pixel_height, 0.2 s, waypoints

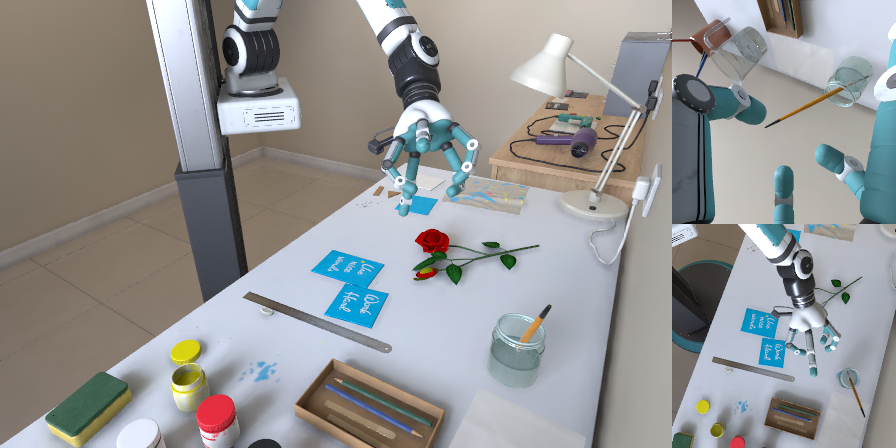R 148 269 597, 6 65 -76, 100 -5 3, 56, tips 0 -36 137, 111 -36 131, 21 29 137, -21 29 137, -111 -36 131. Camera 544, -1 48 88, 100 3 0

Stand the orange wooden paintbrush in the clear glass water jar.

R434188274500500500501t500501500i502499498m500500500r500500500l498499498
